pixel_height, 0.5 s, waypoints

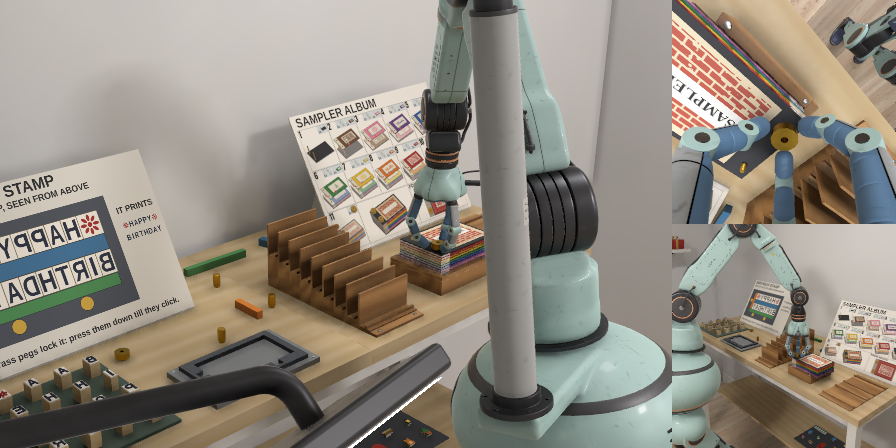R 193 727 1708, 0 100 0, -53 0 -85, 30, tips 0 -23 147, 20 12 147, -20 12 146. Base. Camera 821, 0 38 93, 100 -1 0

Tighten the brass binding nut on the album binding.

R437240093500456500476t500505499i495497500m506497500
